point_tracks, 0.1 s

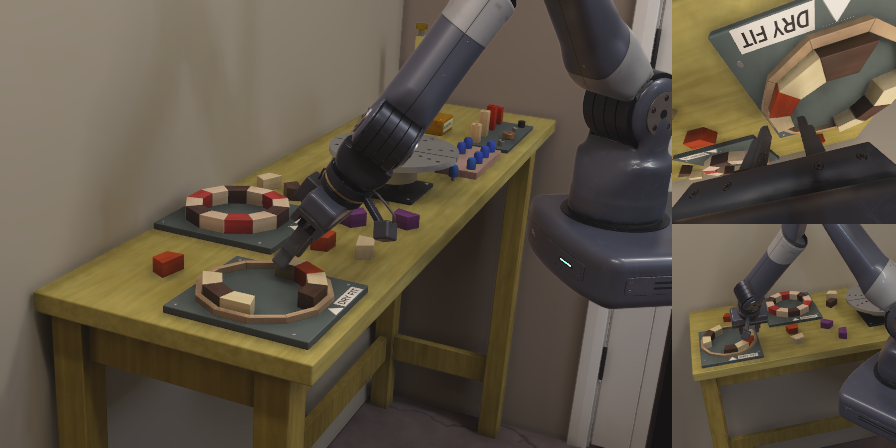R -62 39 1325, -56 67 49, -40 31 -87, 40. Base. Camera 552, 5 -93 -35
0: (339.1, 191.4, 1.266)
1: (299.2, 244.4, 1.351)
2: (280.1, 258.9, 1.299)
base: (0.000, 0.000, 0.000)

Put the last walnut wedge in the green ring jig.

0: (338.3, 173.6, 1.273)
1: (300.7, 227.2, 1.359)
2: (280.1, 240.6, 1.309)
